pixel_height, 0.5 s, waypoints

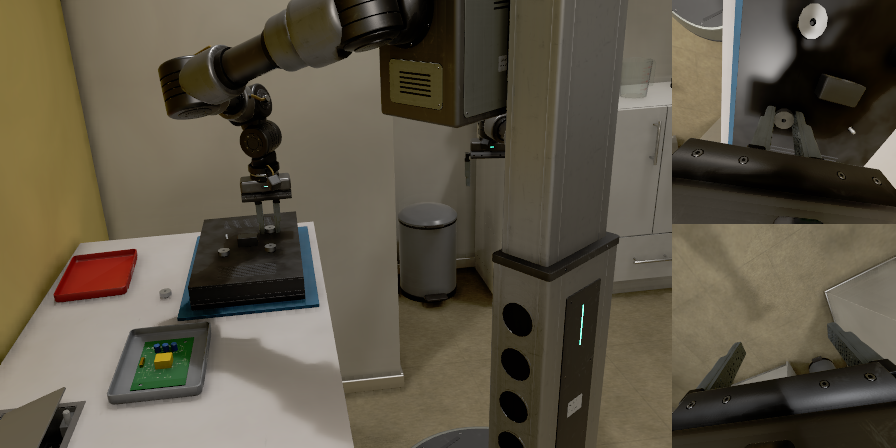R 400 620 1808, 0 100 0, -99 0 14, 110. L -187 568 1419, -1 100 0, -99 -1 -12, 24. Base. Camera 645, -2 37 93, 100 6 0

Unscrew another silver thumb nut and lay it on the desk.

R489180024 L269225079500492500496 B500500500
